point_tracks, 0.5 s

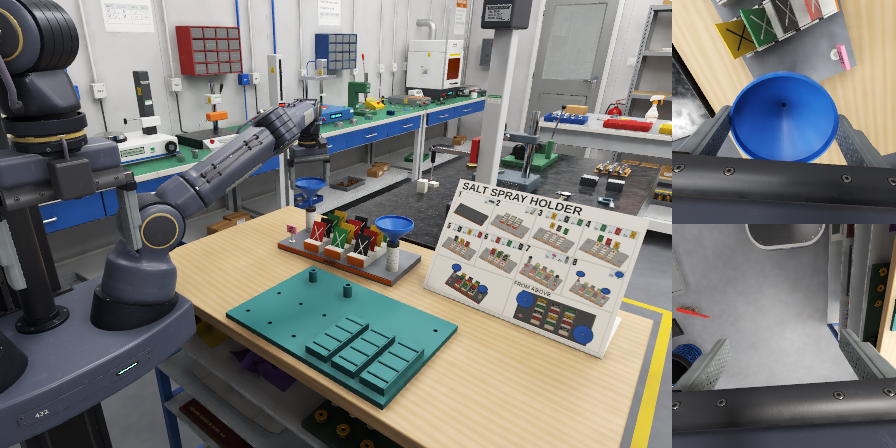R -282 35 482, -1 92 39, 65 -29 70, 110. L -83 -127 1375, 1 92 39, -91 17 -39, 100. Base. Camera 601, 0 -92 -39
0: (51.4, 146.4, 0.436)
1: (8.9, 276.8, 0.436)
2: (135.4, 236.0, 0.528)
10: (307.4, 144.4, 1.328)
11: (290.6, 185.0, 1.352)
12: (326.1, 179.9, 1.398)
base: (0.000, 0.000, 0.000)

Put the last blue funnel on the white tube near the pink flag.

0: (51.2, 146.4, 0.436)
1: (8.9, 277.0, 0.436)
2: (135.4, 236.0, 0.528)
10: (307.9, 154.2, 1.340)
11: (292.6, 194.0, 1.365)
12: (325.0, 189.1, 1.407)
